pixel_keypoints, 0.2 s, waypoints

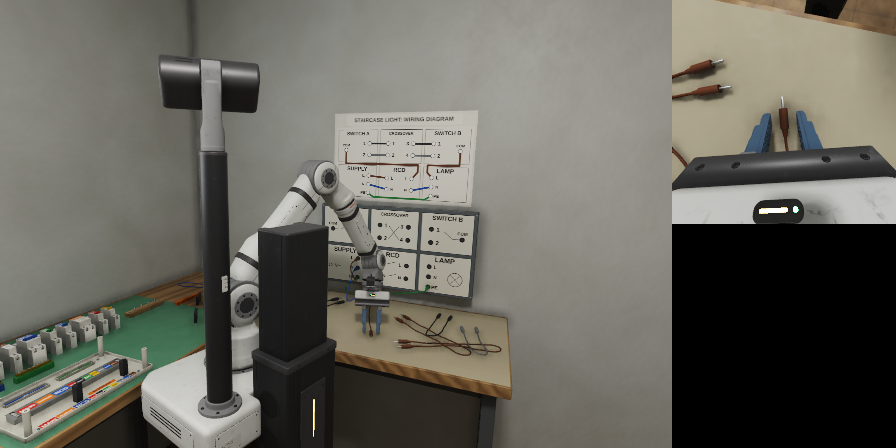R 113 339 1276, -5 96 -26, -100 -3 8, 32. Base. Camera 556, 2 -99 -16

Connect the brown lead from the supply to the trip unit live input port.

R535600500542657501526655501 B500500500
